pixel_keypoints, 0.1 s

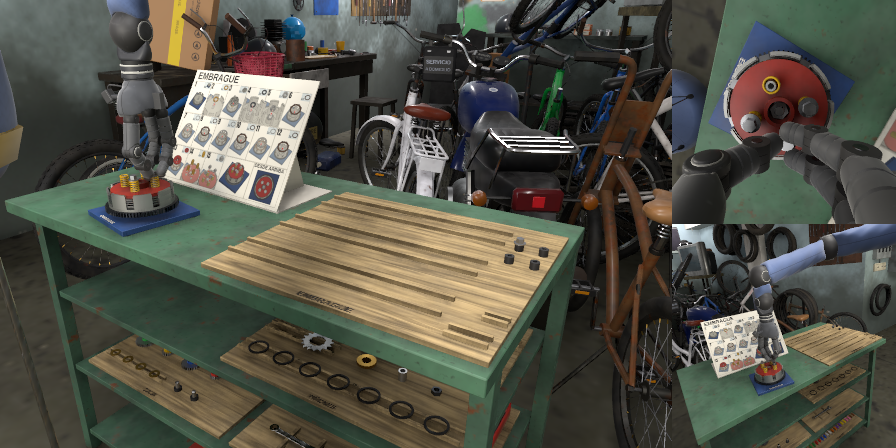R -380 -117 1084, 1 92 38, 34 -36 87, 0, tips 0 -13 178, 15 5 175, -15 11 179. Base. Camera 403, 0 -93 -37

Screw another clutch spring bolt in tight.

R309333503314423502320419502t500506493i500502501m500494496 B500500500
